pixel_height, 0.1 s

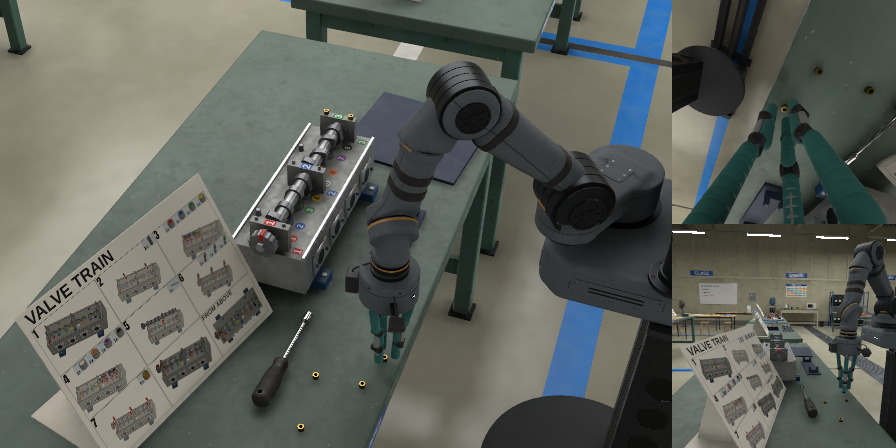R 95 1293 1140, 0 100 0, -67 0 -74, 20. Base. Camera 1320, 0 66 75, 100 -1 0

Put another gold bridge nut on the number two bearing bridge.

R384353016500500500500 B500500500
